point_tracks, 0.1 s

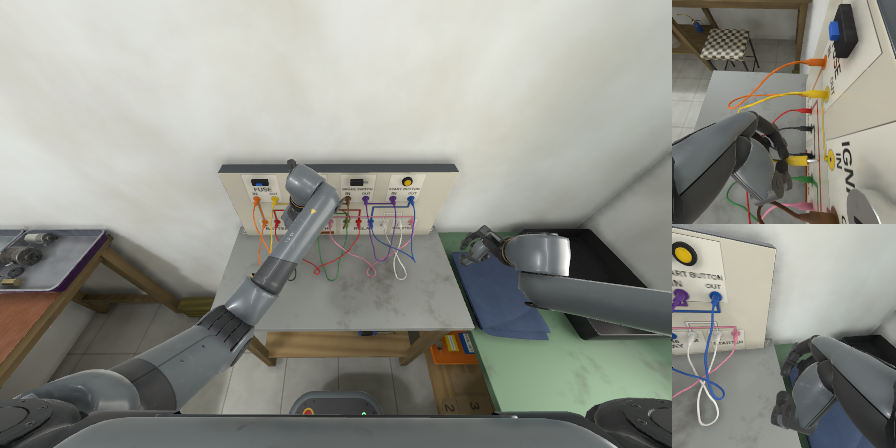R 353 86 628, -36 52 78, 56 -54 62, 10, tips 18 28 108, 26 66 109, 6 44 75, -13 40 67. L -101 -23 725, 30 8 95, 74 -64 -18, 0, tips 17 -39 107, 25 -54 109, 6 -44 69, -13 -41 61. Base. Head 0 49. Camera 698, 0 -66 -75
0: (501.0, 232.8, 0.535)
1: (459.9, 257.0, 0.619)
2: (462.1, 250.2, 0.637)
3: (0.018, 0.028, 0.108)
4: (0.026, 0.066, 0.109)
5: (0.006, 0.044, 0.075)
6: (-0.013, 0.040, 0.067)
10: (284.5, 211.0, 0.611)
11: (305.9, 213.9, 0.723)
12: (301.5, 217.9, 0.726)
13: (0.017, -0.039, 0.107)
14: (0.025, -0.054, 0.109)
15: (0.006, -0.044, 0.069)
16: (-0.013, -0.041, 0.061)
base: (0.000, 0.000, 0.000)
head: (0.002, 0.850)

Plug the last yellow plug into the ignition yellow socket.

0: (501.1, 232.8, 0.535)
1: (460.0, 257.1, 0.618)
2: (462.3, 250.2, 0.637)
3: (0.017, 0.028, 0.108)
10: (284.4, 211.1, 0.610)
11: (305.9, 214.0, 0.722)
12: (301.5, 218.0, 0.726)
13: (0.018, -0.043, 0.105)
14: (0.025, -0.050, 0.106)
15: (0.006, -0.044, 0.067)
16: (-0.013, -0.042, 0.060)
head: (0.004, 0.851)
